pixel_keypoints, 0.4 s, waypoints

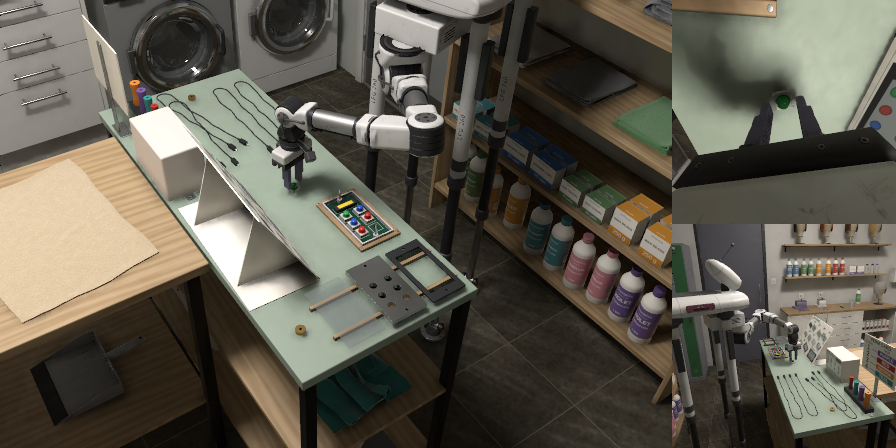R -118 -121 1986, -1 73 68, -64 52 -57, 34. Base. Camera 1287, 2 -74 -68

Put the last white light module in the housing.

R455385503463430503450444503 B500500500
